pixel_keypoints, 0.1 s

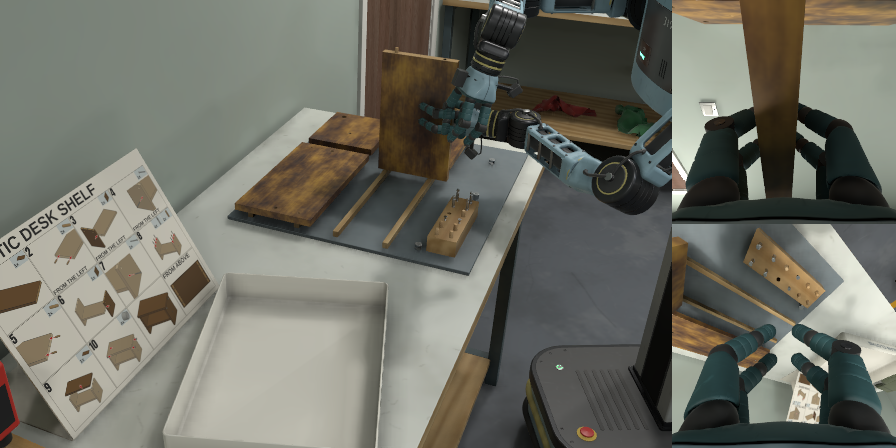R 238 -178 1527, -32 85 42, 24 50 -83, 15, tips 19 -16 131, 19 16 131, -19 16 131, -19 -16 131. L 201 -250 1745, -92 -21 33, -39 47 -79, 8, tips 18 9 130, 19 -16 130, -19 -16 130, -19 9 130. Base. Camera 869, 1 -86 -52

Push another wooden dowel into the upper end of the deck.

R645328523616403521626416519t500500500i500500500m500500500r500500500 L640346500587335502590330498t500470480i500548454m500547460r500458465 B500500500
